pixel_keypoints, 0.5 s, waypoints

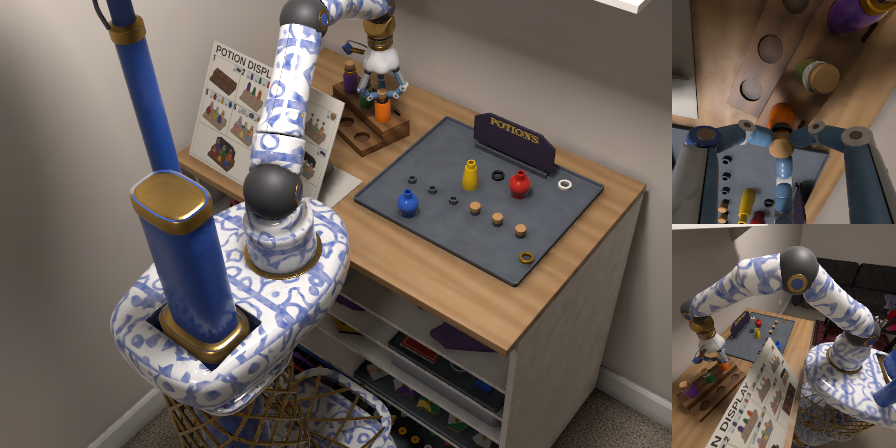R 115 -317 2116, 7 69 72, 85 -42 32, 21, tips 0 -21 131, 14 8 131, -16 10 131. Base. Camera 1409, -7 -70 -71

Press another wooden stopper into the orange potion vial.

R550240489541308488560295490t500495501i508505500m494503500 B500500500
